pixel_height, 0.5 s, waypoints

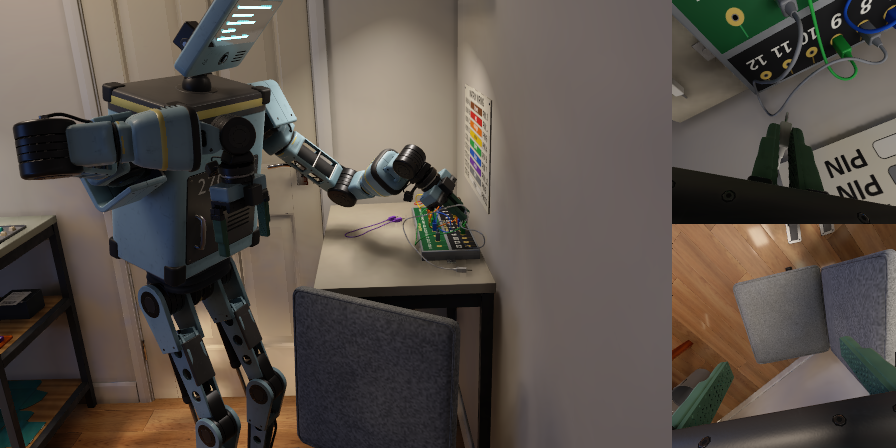R -202 390 1096, 0 100 0, 53 0 85, 110. L 316 514 1555, 68 73 -4, 50 -43 75, 11. Base. Camera 637, -2 32 95, 100 6 0

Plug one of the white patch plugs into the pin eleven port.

R244239247 L462218096450443505489 B500500500
